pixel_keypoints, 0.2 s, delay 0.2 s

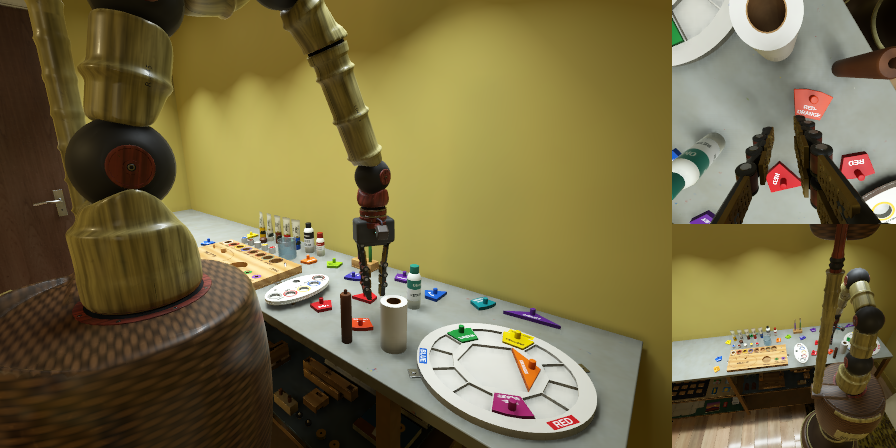R 95 160 820, 4 97 23, -98 8 -16, 24. Base. Camera 446, -3 -97 -25

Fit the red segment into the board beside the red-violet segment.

R494521568501581579490589552 B500500500
